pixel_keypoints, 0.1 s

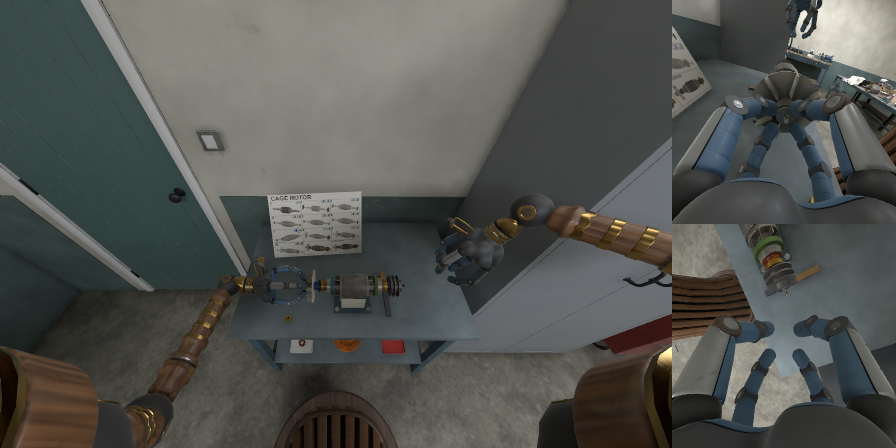R 359 145 727, -38 63 68, 87 -1 50, 46, tips 0 -33 179, 32 0 178, 0 33 179, -33 0 179. L -127 236 858, 100 0 0, 0 -26 -97, 32, tips 0 27 178, 25 0 177, 0 -25 177, -25 0 177. Base. Head 0 46. Camera 895, 0 -69 -72

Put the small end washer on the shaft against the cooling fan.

R639535498603567502615564495t500500499i500500500m500500499r500500499 L434590498464590491466590504t500503501i506500502m500494502r495499501 E499501
